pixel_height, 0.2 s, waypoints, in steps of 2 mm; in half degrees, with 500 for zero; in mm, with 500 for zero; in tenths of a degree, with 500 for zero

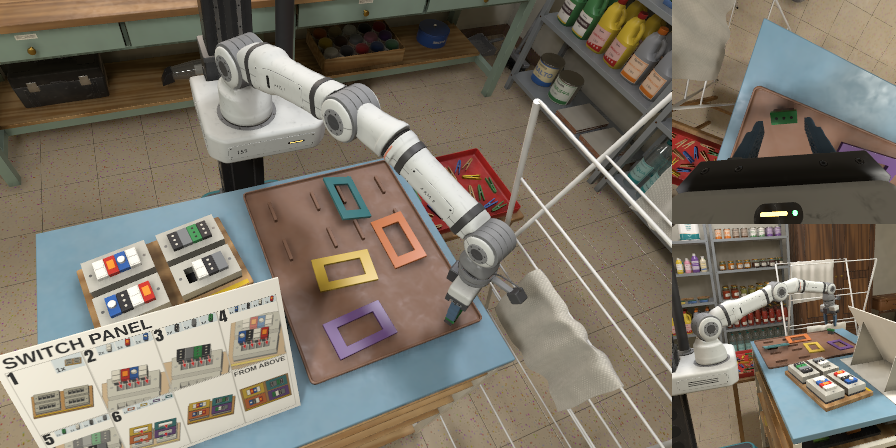R 356 854 416, 8 100 -6, -64 1 -77, 58. Base. Camera 1779, 8 81 58, 99 -10 0

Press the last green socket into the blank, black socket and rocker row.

R458305459499501500500 B500500500
